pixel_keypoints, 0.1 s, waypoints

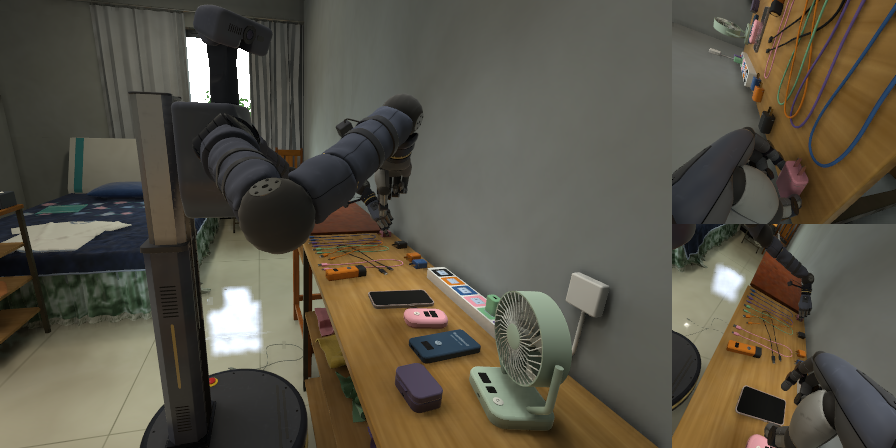R 103 -32 742, -3 96 27, 8 -27 96, 27, tips 15 17 124, 15 77 125, 7 43 74, -10 40 66, -21 39 59. L 210 33 1429, 47 82 32, -17 -28 95, 19, tips 15 -23 125, 15 -70 126, 7 -44 74, -10 -40 66, -21 -39 59. Base. Camera 442, 3 -96 -28

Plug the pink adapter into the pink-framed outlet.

R549396498545483495544473503t500500500i500500500m500500500r500500500l500500500 L536475500546509495548511506t501488497i502512497m500500498r500500498l500500499 B500500501
